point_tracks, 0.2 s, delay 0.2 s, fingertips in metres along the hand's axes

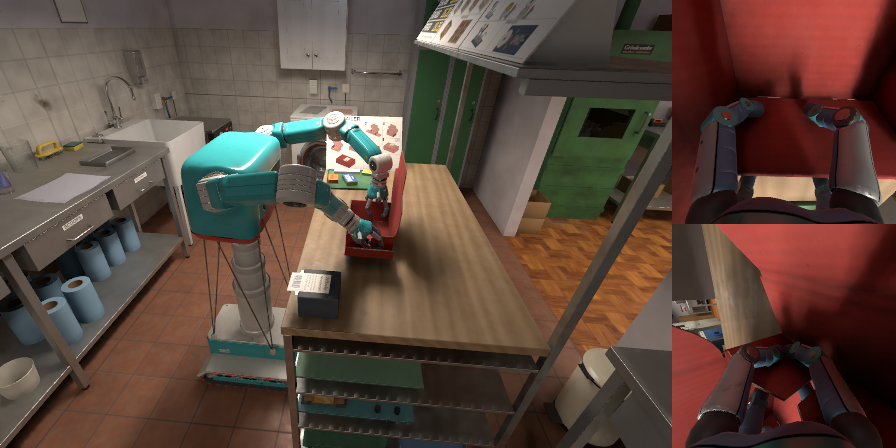R 154 76 1135, 73 59 34, -50 12 86, 2, tips 0 -7 122, 6 0 123, 0 8 123, -6 0 122. L 166 -55 1340, -1 81 59, -76 38 -52, 58, tips 0 36 123, 37 0 123, 0 -36 123, -36 0 123. Base. Camera 688, 3 -85 -52
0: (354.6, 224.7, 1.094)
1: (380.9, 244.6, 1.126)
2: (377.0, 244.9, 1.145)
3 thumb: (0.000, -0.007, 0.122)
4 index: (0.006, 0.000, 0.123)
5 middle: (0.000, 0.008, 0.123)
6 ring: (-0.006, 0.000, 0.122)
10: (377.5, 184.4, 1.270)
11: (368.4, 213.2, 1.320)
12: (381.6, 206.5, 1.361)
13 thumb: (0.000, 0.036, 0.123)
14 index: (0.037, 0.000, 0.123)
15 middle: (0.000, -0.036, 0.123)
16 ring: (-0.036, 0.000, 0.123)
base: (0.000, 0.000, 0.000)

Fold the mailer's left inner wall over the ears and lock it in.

0: (353.9, 227.5, 1.100)
1: (380.4, 246.8, 1.131)
2: (376.9, 247.2, 1.149)
3 thumb: (0.000, 0.015, 0.104)
4 index: (-0.028, 0.001, 0.092)
5 middle: (0.000, -0.026, 0.092)
6 ring: (0.026, 0.000, 0.093)
10: (377.9, 184.4, 1.276)
11: (369.3, 213.1, 1.323)
12: (381.3, 207.5, 1.362)
13 thumb: (0.000, 0.036, 0.124)
14 index: (0.036, 0.000, 0.123)
15 middle: (0.000, -0.028, 0.123)
16 ring: (-0.029, 0.000, 0.123)
